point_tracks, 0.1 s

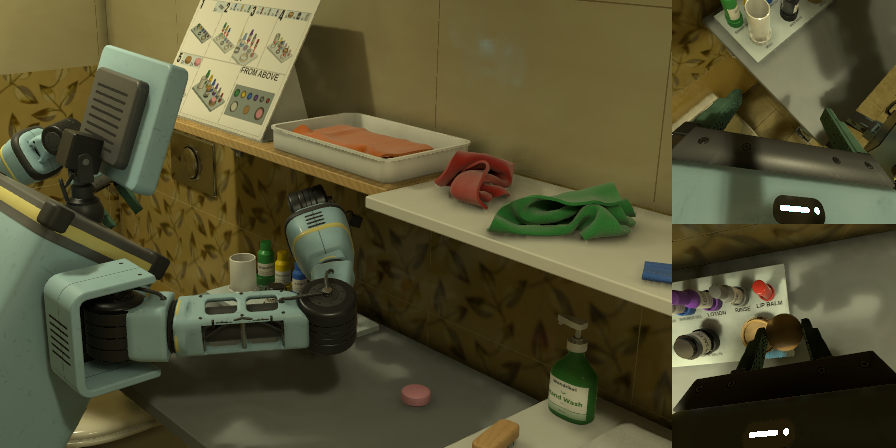R -1 140 1886, 23 83 50, 70 22 -68, 48. L -457 -19 2050, 59 80 8, -27 30 -91, 110. Base. Camera 832, 0 -95 -31
0: (319.7, 244.0, 1.825)
1: (322.7, 289.3, 1.909)
2: (346.4, 298.5, 1.862)
10: (88.1, 169.2, 2.040)
11: (107.3, 223.3, 1.991)
12: (136.3, 205.8, 2.110)
base: (0.000, 0.000, 0.000)

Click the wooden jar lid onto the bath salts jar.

0: (303.7, 237.7, 1.856)
1: (307.5, 283.2, 1.936)
2: (327.9, 290.5, 1.899)
10: (88.1, 169.1, 2.040)
11: (107.4, 223.2, 1.991)
12: (136.4, 205.7, 2.110)
